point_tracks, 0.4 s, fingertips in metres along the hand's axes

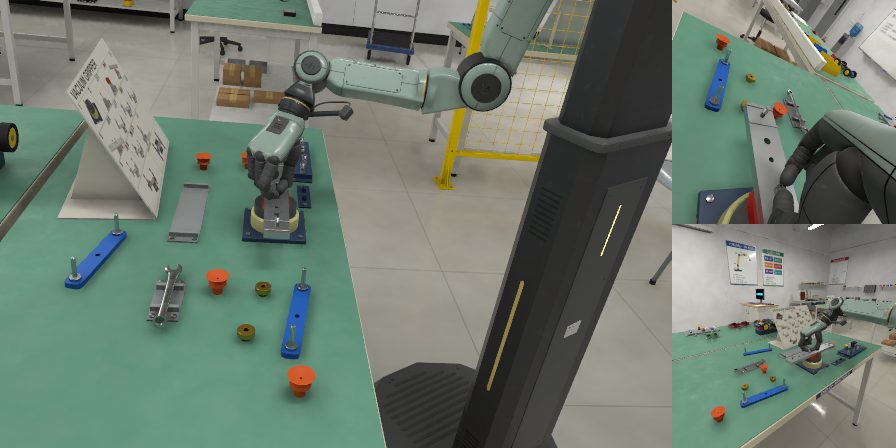R -123 -56 1197, -13 89 44, -50 33 -80, 0, tips 22 42 129, 24 68 131, 8 54 76, -13 50 69. Base. Camera 1432, 11 -87 -48
0: (278.8, 138.6, 1.144)
1: (276.5, 193.9, 1.205)
2: (270.7, 196.8, 1.189)
3 thumb: (0.022, 0.042, 0.129)
4 index: (0.024, 0.068, 0.131)
5 middle: (0.008, 0.054, 0.076)
6 ring: (-0.013, 0.050, 0.069)
base: (0.000, 0.000, 0.000)

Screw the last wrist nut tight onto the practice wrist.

0: (280.5, 139.9, 1.145)
1: (278.7, 195.5, 1.204)
2: (269.7, 196.5, 1.194)
3 thumb: (0.024, 0.053, 0.124)
4 index: (0.027, 0.056, 0.124)
6 ring: (-0.013, 0.051, 0.067)
